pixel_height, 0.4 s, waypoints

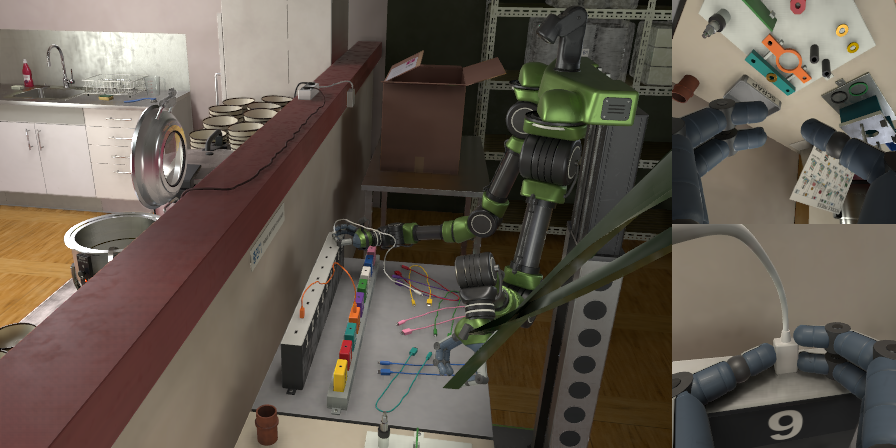R -5 927 2098, -95 -2 32, 32 -9 94, 13, tips 0 -14 127, 12 16 132, -12 16 131. L 246 803 1064, -39 91 -14, 52 9 -85, 25, tips 0 22 129, 12 -20 131, -12 -20 131. Base. Camera 1097, 0 39 92, 100 -1 0

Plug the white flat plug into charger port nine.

R342226190508490475509t500495501i500505499m500504499 L450380293500500500499t500500501i500500500m500500500 B500500500
